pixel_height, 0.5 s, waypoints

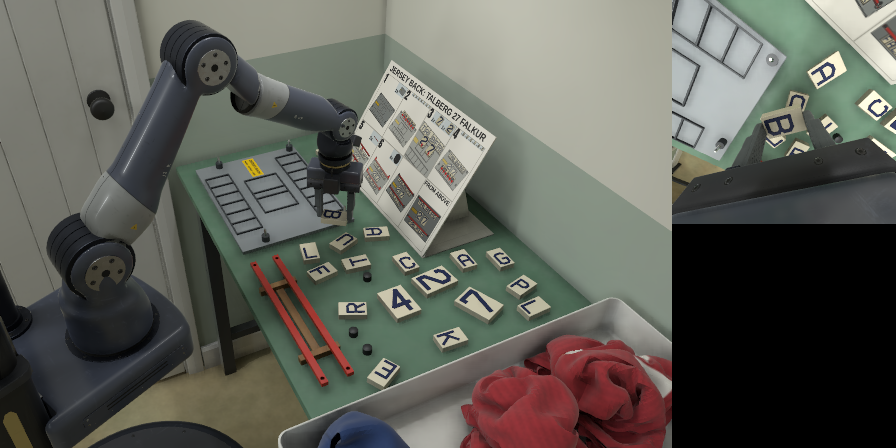R -3 839 1128, -1 100 0, 98 1 -20, 55. Base. Camera 925, 0 61 79, 100 0 0

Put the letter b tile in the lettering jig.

R308166086501436500490 B500500500
